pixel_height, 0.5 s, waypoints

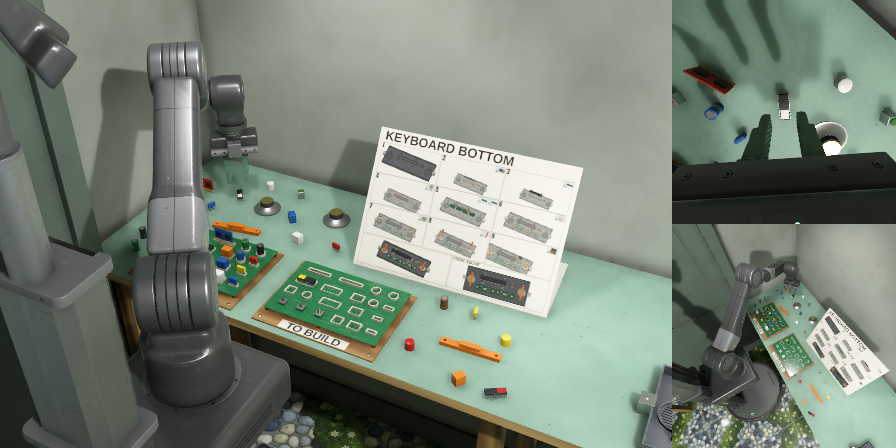R -261 980 1620, 0 100 -1, 99 0 16, 28. Base. Camera 1039, -1 57 82, 100 2 0

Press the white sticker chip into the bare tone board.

R237177054501500500500 B500500500
